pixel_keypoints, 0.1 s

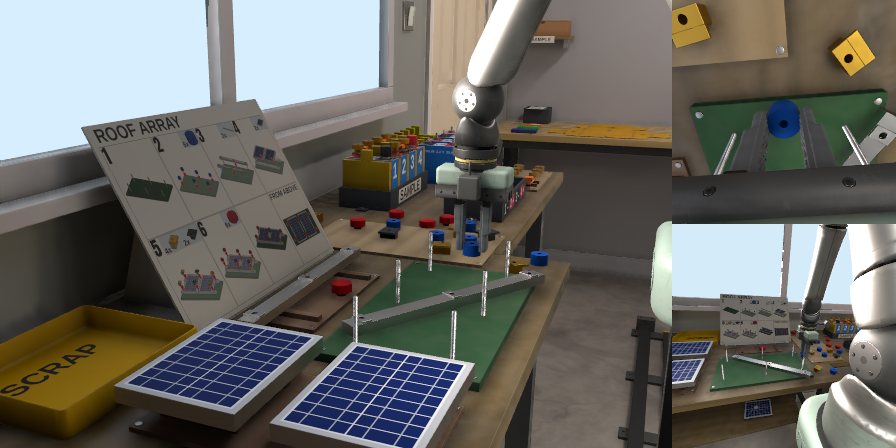R 214 29 1136, 1 97 26, 91 10 -39, 25. Base. Camera 1197, -1 -97 -26

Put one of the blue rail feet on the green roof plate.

R622406457613522454625524462
